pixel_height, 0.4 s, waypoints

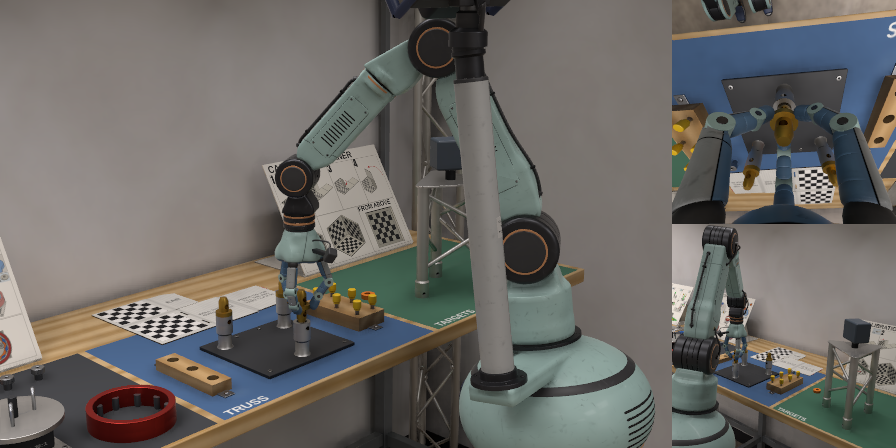R -71 587 1667, 1 100 -1, -98 1 -19, 27, tips 0 -21 146, 18 11 146, -19 11 146. Base. Camera 698, 0 25 97, 100 1 0

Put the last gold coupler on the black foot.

R301313089500500501485t500512495i485491492m515492493 B500500500
